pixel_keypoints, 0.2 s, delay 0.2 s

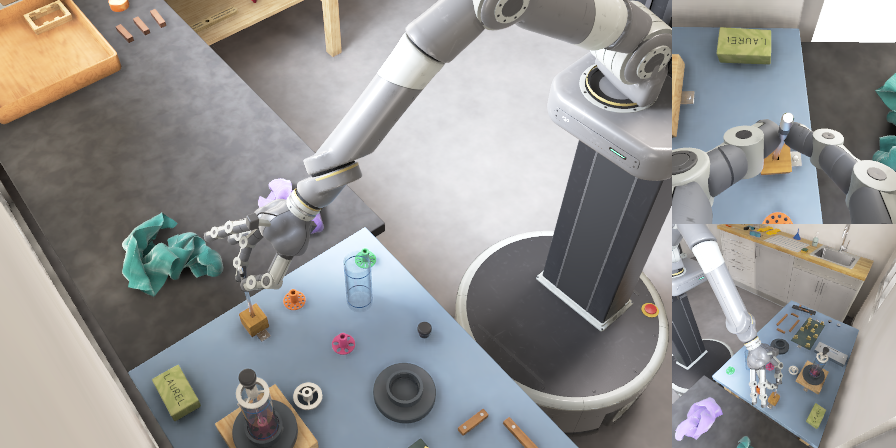R -168 98 1435, -59 70 40, -49 -70 51, 0, tips 0 -14 175, 30 105 172, 0 9 177, -30 105 172. Base. Camera 2192, -6 -61 -79

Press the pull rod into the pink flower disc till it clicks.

R458480464424559463420550461t500524487i500499501m500462476r500499501 B500500500
